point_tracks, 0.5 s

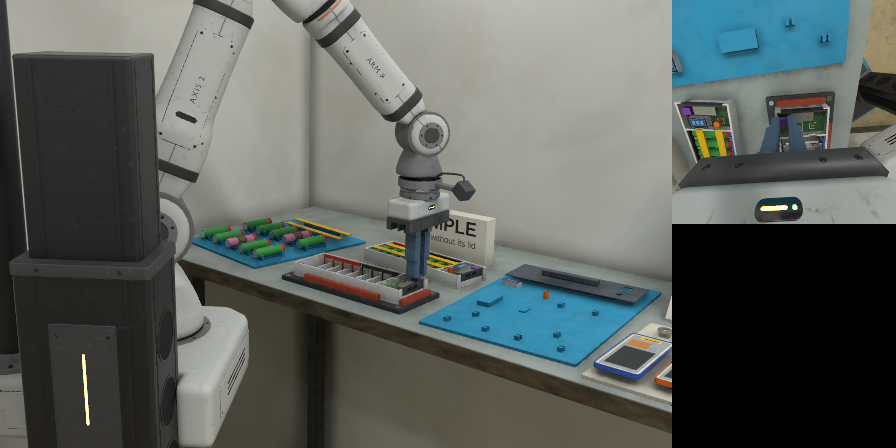R 132 73 1299, -1 97 24, -65 18 -74, 11. Camera 1257, 1 -97 -25
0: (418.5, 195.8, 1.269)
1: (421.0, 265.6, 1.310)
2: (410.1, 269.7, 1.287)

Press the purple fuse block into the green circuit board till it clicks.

0: (418.5, 198.5, 1.270)
1: (423.5, 267.2, 1.317)
2: (407.4, 273.4, 1.283)
